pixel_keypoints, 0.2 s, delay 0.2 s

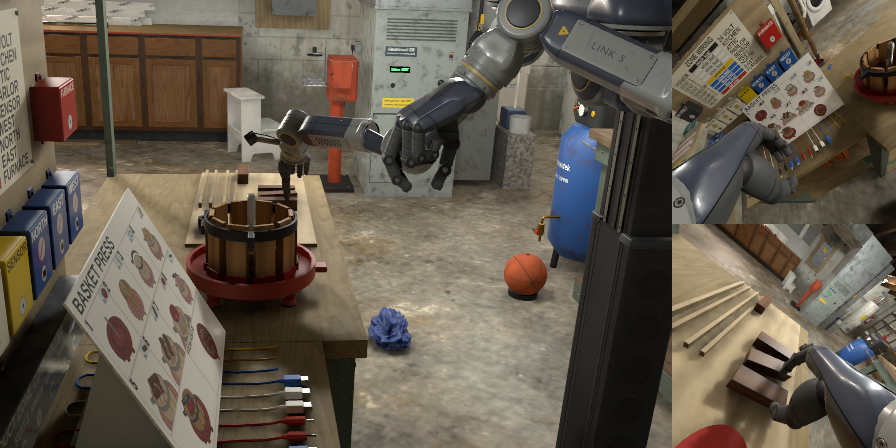R -124 -85 1875, -6 89 45, -3 -46 89, 73, tips 15 23 125, 21 76 126, 4 145 110, -15 129 112, -32 113 96. L 112 -59 975, -3 94 34, 99 0 11, 28, tips 15 -26 125, 24 -69 125, 6 -68 125, -9 -40 66, -21 -39 60. Base. Camera 621, 4 -94 -34

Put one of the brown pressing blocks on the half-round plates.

R452395504450472506451450502t500500500m500500500r500500500l500501499 L590296500601432500566432500t500500500m500501500r500500500l500500500 B500500500
